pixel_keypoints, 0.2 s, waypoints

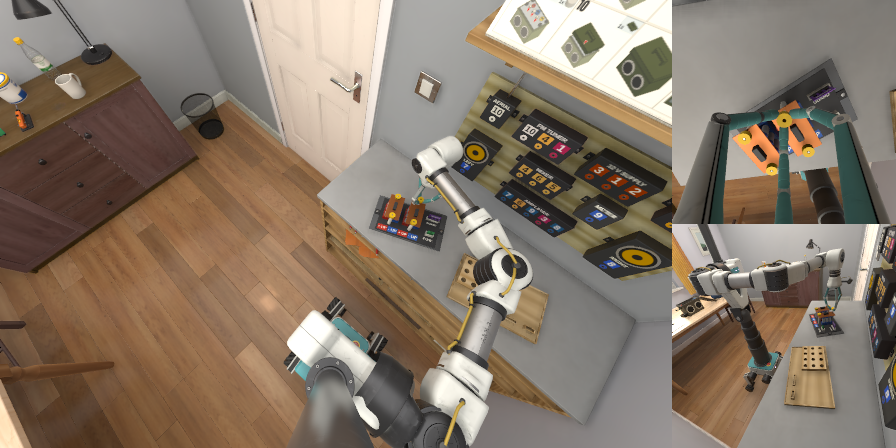R 336 -97 1057, 4 40 92, 14 91 -40, 18, tips 0 -15 198, 13 8 199, -13 8 199. Base. Camera 1044, 0 -40 -92

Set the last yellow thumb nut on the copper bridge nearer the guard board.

R591438500582458497583466503t500508498i485492494m514495496 B500501500
